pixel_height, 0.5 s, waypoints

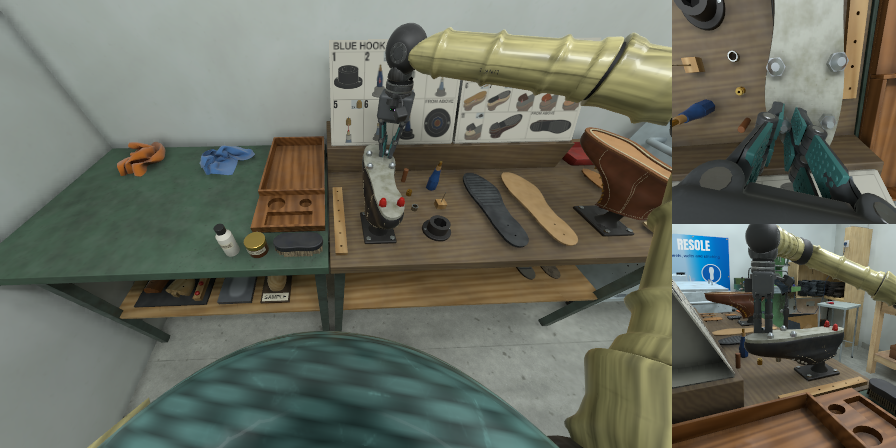R 150 342 599, 0 100 0, -95 0 32, 12. Camera 502, 0 75 66, 100 0 0

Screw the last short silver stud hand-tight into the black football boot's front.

R387147159500620499488
